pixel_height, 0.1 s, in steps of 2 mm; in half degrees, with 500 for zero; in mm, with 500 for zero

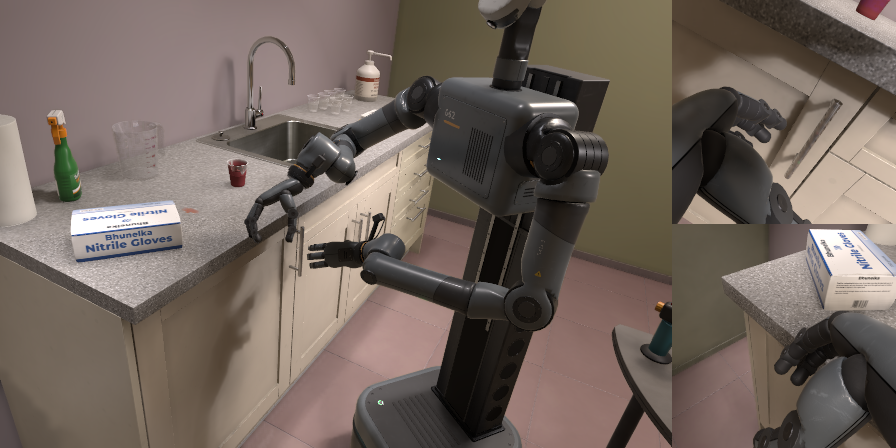R -97 510 916, 8 84 -53, -100 6 -6, 52, tips 17 12 123, 27 81 125, 6 81 124, -16 81 121. L 46 667 1137, -11 54 83, 98 -7 17, 96, tips 17 13 122, 29 -107 123, 6 -107 125, -18 -107 121. Camera 1466, 4 45 89, 100 -8 0

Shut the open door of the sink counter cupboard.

done
